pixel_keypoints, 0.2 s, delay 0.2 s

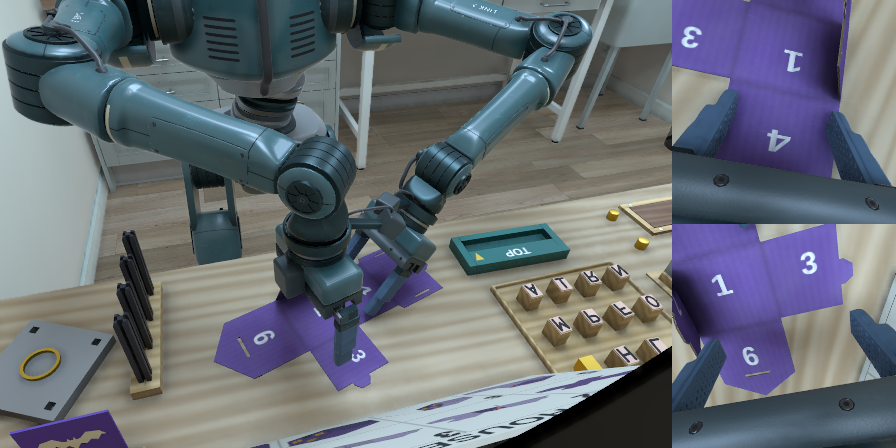R -23 116 559, -3 76 65, 53 56 -64, 107. L 29 92 671, -57 80 20, -54 -55 64, 76. Base. Camera 515, 2 -77 -64

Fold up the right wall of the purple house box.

R494579521463626513515739518 L566503508501570510537632512 B500500500
